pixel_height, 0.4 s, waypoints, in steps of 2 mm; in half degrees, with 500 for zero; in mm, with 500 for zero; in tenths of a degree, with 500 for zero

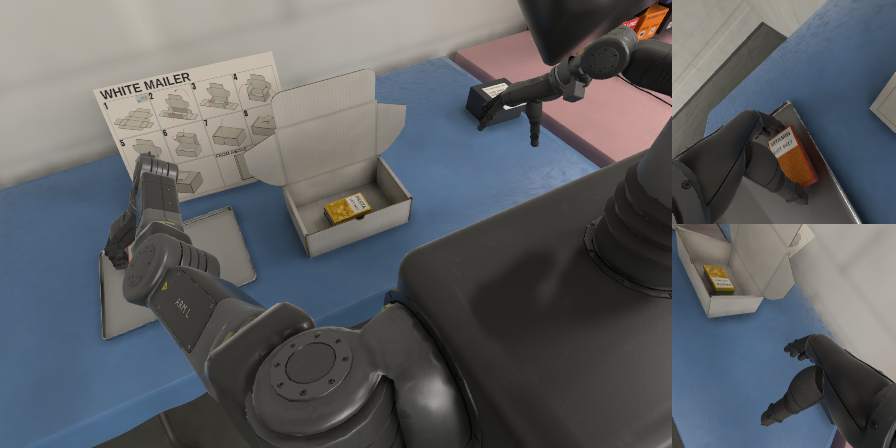R 344 523 664, 0 100 0, -82 0 58, 96, tips 15 -10 124, 21 105 125, 4 104 126, -12 105 121, -28 103 103. L -483 674 500, 0 100 0, 92 0 39, 96, tips 15 14 122, 21 -99 126, 4 -104 125, -13 -104 122, -28 -102 103. Base. Camera 1454, -5 77 63, 100 6 0

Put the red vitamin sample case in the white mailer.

R507132465500500500500t500500500i500500500m500500500r500500500l500501499 L145247390500500500496t500498501i500505500m500508500r500508500l500501501 B500500500
